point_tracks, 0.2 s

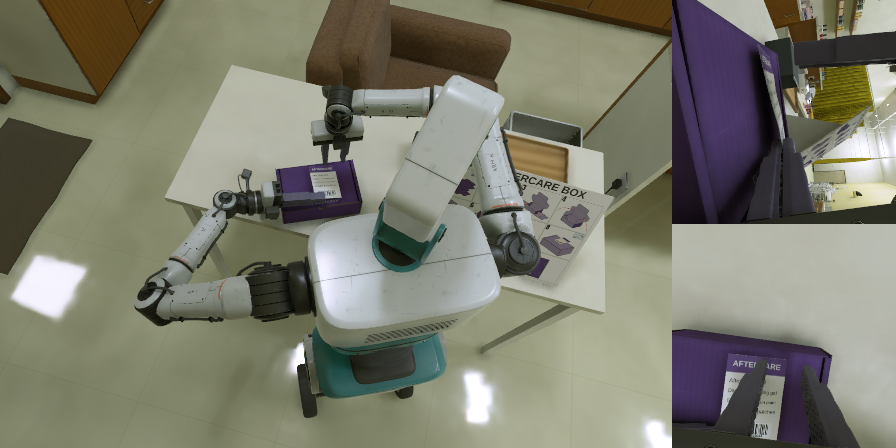R -6 -186 1252, -6 36 93, 98 -14 12, 39. L -44 -74 1232, 95 -9 29, 22 -46 -86, 0. Base. Camera 1165, 5 -44 -90
0: (335.6, 134.3, 1.141)
1: (322.6, 158.6, 1.249)
2: (343.2, 156.1, 1.256)
10: (276.6, 199.8, 1.197)
11: (319.9, 194.7, 1.223)
12: (318.5, 198.4, 1.240)
base: (0.000, 0.000, 0.000)

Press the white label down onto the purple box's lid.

0: (328.2, 137.5, 1.146)
1: (315.6, 161.1, 1.255)
2: (336.1, 158.7, 1.262)
10: (276.6, 199.6, 1.196)
11: (319.9, 194.6, 1.223)
12: (318.5, 198.3, 1.240)
